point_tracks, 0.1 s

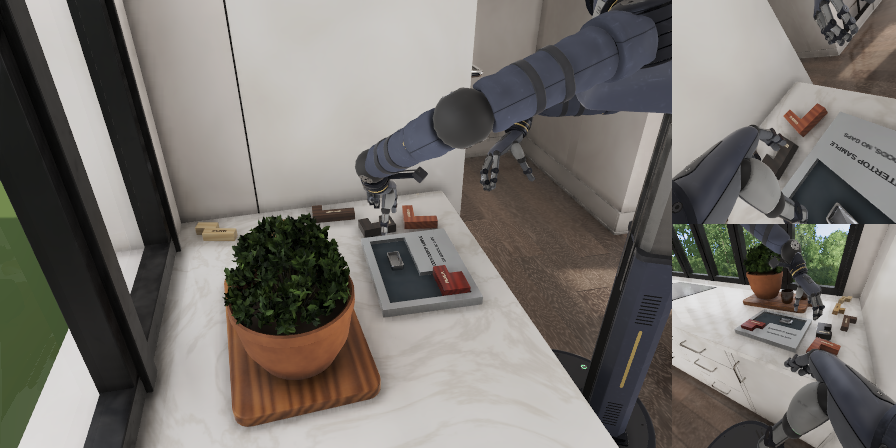R 461 -113 1341, 21 98 -5, -96 20 -19, 96, tips 15 -12 123, 21 106 124, 4 106 125, -13 107 122, -28 104 102. L 129 -14 1274, 7 85 53, -23 53 -82, 88, tips 14 5 124, 24 -98 125, 7 -98 125, -10 -40 66, -22 -39 59. Base. Camera 1649, -6 -84 -53
0: (499.7, 136.0, 1.347)
1: (529.8, 176.0, 1.352)
2: (490.4, 184.1, 1.330)
3: (0.015, -0.012, 0.123)
4: (0.021, 0.106, 0.124)
5: (0.004, 0.106, 0.125)
6: (-0.013, 0.107, 0.122)
7: (-0.028, 0.104, 0.102)
10: (385.8, 174.5, 1.211)
11: (383.3, 229.1, 1.230)
12: (389.6, 206.7, 1.318)
13: (0.014, 0.005, 0.124)
14: (0.024, -0.098, 0.125)
15: (0.007, -0.098, 0.125)
16: (-0.010, -0.040, 0.066)
17: (-0.022, -0.039, 0.059)
base: (0.000, 0.000, 0.000)

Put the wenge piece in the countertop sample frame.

0: (499.6, 136.0, 1.348)
1: (529.7, 176.0, 1.353)
2: (490.3, 184.1, 1.330)
10: (371.8, 168.1, 1.253)
11: (375.7, 220.9, 1.272)
12: (369.9, 199.8, 1.363)
17: (-0.021, -0.039, 0.059)
